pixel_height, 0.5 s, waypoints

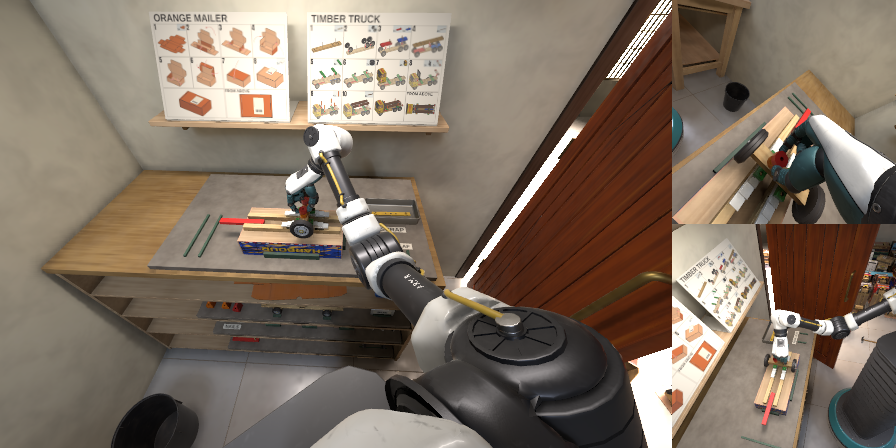R -101 496 541, 0 100 0, -98 0 -18, 10, tips 15 29 124, 16 63 125, 6 45 63, -10 43 56, -22 42 51. Base. Head -33 46. Camera 689, 0 72 69, 100 0 0

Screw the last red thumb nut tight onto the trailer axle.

R301209189501523500490t502512497i501489497m500499500r500500500l501499501 B500500500
